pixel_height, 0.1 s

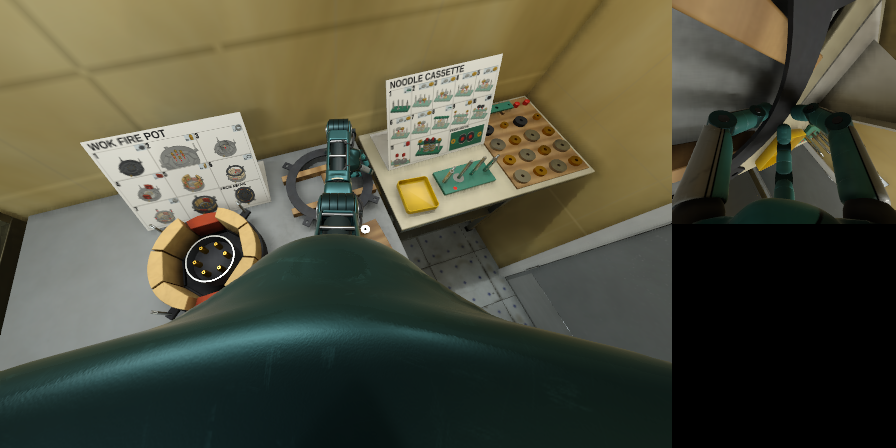R 109 712 540, 64 73 25, 68 -69 26, 23, tips 0 -24 154, 16 9 153, -14 8 153. Base. Camera 752, 0 91 41, 100 0 0

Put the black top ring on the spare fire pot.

R365168042500500500496t500498499i495497500m504498500 B500500500
